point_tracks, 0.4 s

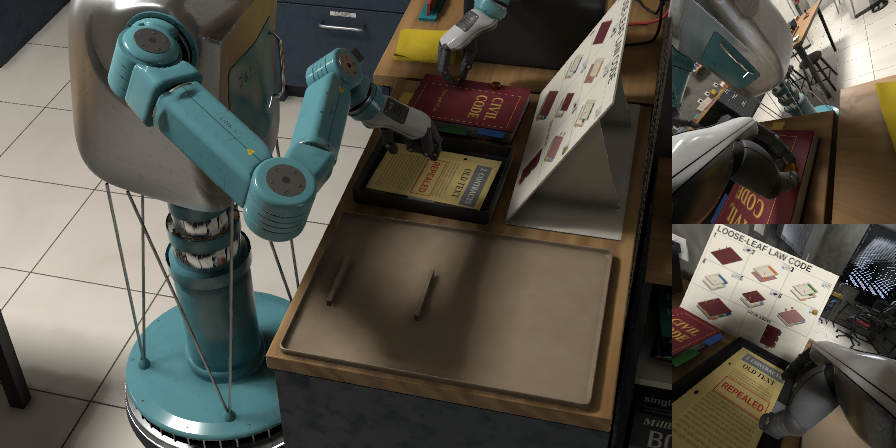R 132 -124 1794, 17 54 83, 93 18 -31, 37, tips 15 11 124, 15 82 126, 6 43 74. L 241 -295 2086, 5 78 63, 87 -35 36, 10, tips 16 -35 124, 24 -60 125, 6 -59 125. Base. Camera 1143, -5 -78 -63
0: (404.3, 106.4, 1.694)
1: (396.8, 147.9, 1.802)
2: (428.5, 153.2, 1.785)
3: (0.015, 0.011, 0.124)
4: (0.015, 0.082, 0.126)
5: (0.006, 0.043, 0.074)
10: (458.0, 19.9, 2.010)
11: (462.6, 72.0, 2.091)
12: (450.2, 76.4, 2.080)
13: (0.016, -0.035, 0.124)
14: (0.024, -0.060, 0.125)
15: (0.006, -0.059, 0.125)
base: (0.000, 0.000, 0.000)

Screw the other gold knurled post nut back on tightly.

0: (404.3, 106.5, 1.694)
1: (396.7, 147.9, 1.802)
2: (428.4, 153.3, 1.785)
3: (0.016, 0.011, 0.124)
4: (0.015, 0.083, 0.126)
5: (0.006, 0.044, 0.074)
10: (457.6, 20.3, 2.008)
11: (461.3, 75.4, 2.081)
12: (451.6, 73.8, 2.087)
13: (0.016, -0.047, 0.120)
14: (0.023, -0.055, 0.123)
15: (0.006, -0.055, 0.123)
